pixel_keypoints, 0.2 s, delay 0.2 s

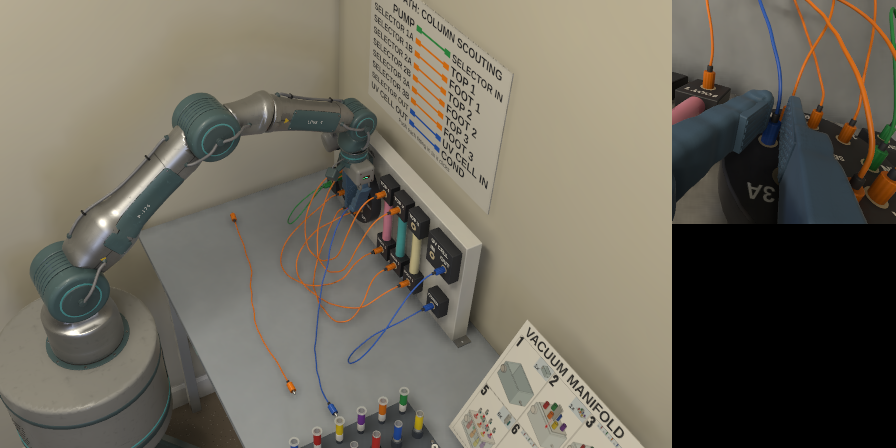R 39 -52 1950, -1 73 68, -47 -61 64, 11. Base. Camera 1451, 0 -73 -69

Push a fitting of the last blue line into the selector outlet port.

R515409499519475497510458502 B500500500
